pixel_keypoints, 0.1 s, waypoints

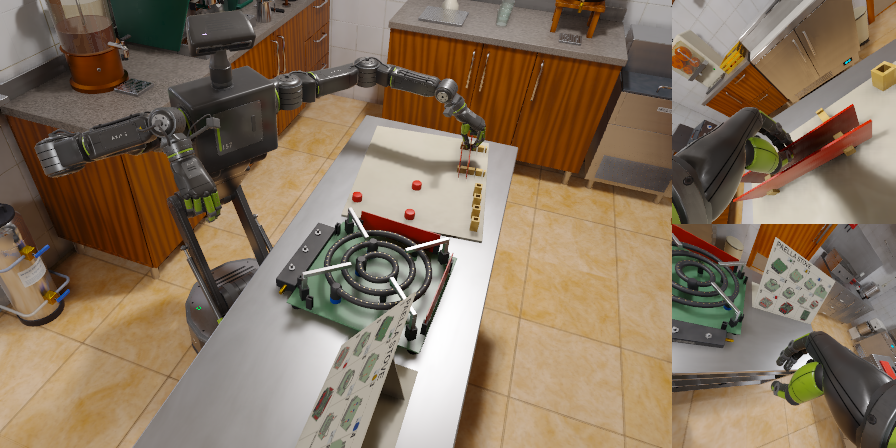R -304 -29 1214, -3 76 65, 62 53 -58, 24, tips 15 28 125, 23 66 125, 6 66 125, -10 40 66, -22 39 59. L 483 -280 1833, 6 77 64, -96 -13 24, 0, tips 15 -40 124, 23 -53 126, 6 -53 125, -10 -40 65, -21 -39 58. Base. Camera 1948, 3 -76 -65

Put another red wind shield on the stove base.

R363418500366472502376488498t499500500i500500500m500500500r500500500l500500500 L637331495t502481492i498511496m500508496r500500496l501499497 B500500500
